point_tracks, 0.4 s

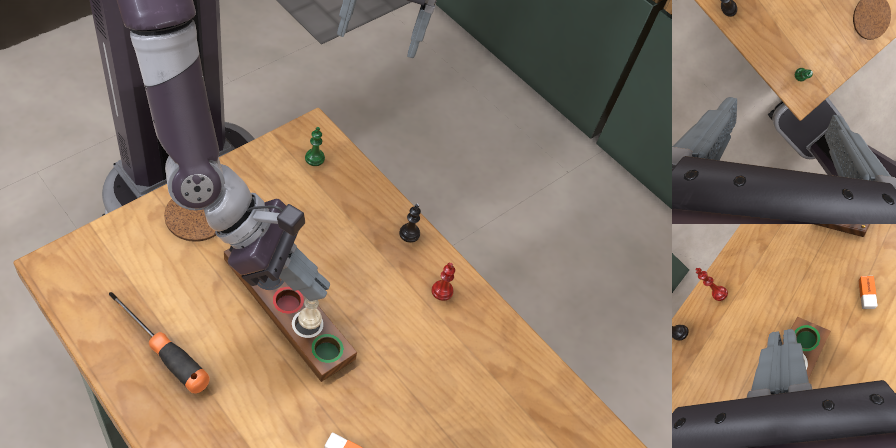R -27 82 1130, 62 62 49, -30 76 -58, 3. L 61 -271 1259, -24 76 61, -96 -29 -1, 94. Camera 1084, 7 -58 -81
0: (252.3, 229.3, 1.072)
1: (316.6, 279.2, 1.137)
2: (311.0, 293.5, 1.124)
10: (401.1, -43.6, 1.185)
11: (339.8, 23.3, 1.258)
12: (415.5, 46.5, 1.259)

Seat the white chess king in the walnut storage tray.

0: (250.8, 234.3, 1.080)
1: (314.3, 284.6, 1.144)
2: (309.4, 297.0, 1.133)
10: (401.1, -43.5, 1.185)
11: (339.8, 23.5, 1.258)
12: (415.5, 46.7, 1.259)
